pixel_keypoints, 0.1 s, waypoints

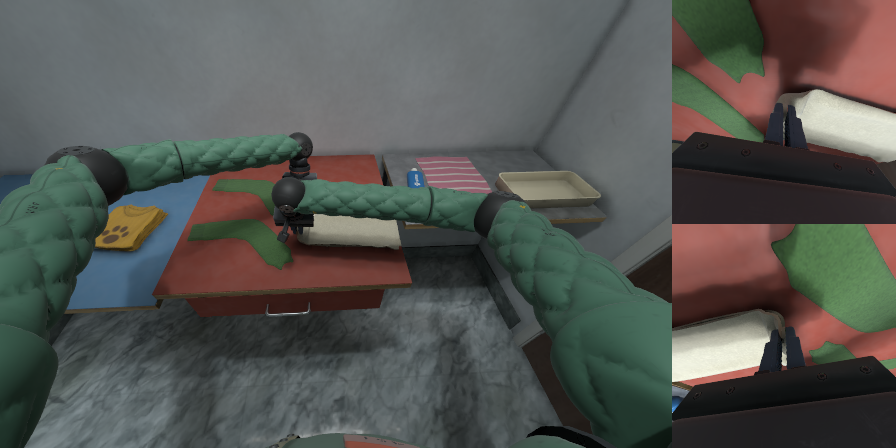R -122 20 830, -3 44 90, -100 -3 -2, 8. L -123 -58 907, -3 88 47, 100 2 2, 4. Base. Head -3 45. Camera 808, 0 -70 -72

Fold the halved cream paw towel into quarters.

R466468467474498471468497472 L470413473475464474470464475 B500500500 E498496
